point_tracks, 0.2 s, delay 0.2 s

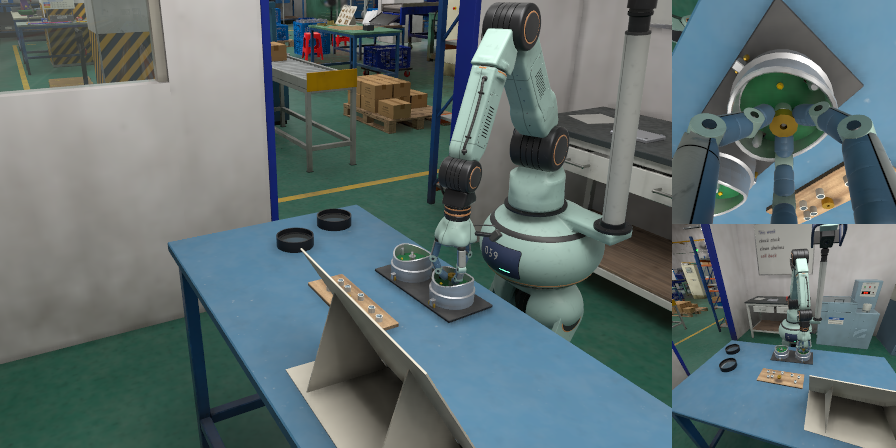R 277 121 1422, 1 92 39, -76 26 -60, 18, tips 0 -18 146, 15 9 146, -14 8 146. Base. Camera 749, 0 -92 -39
0: (455.1, 227.7, 1.375)
1: (456.7, 271.6, 1.433)
2: (446.4, 276.6, 1.410)
3: (0.000, -0.018, 0.146)
4: (0.015, 0.009, 0.146)
5: (-0.014, 0.008, 0.146)
base: (0.000, 0.000, 0.000)

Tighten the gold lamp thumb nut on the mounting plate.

0: (455.0, 227.7, 1.375)
1: (456.7, 274.4, 1.420)
2: (446.6, 273.5, 1.425)
3: (0.000, 0.000, 0.137)
4: (-0.008, -0.003, 0.132)
5: (0.006, -0.005, 0.133)
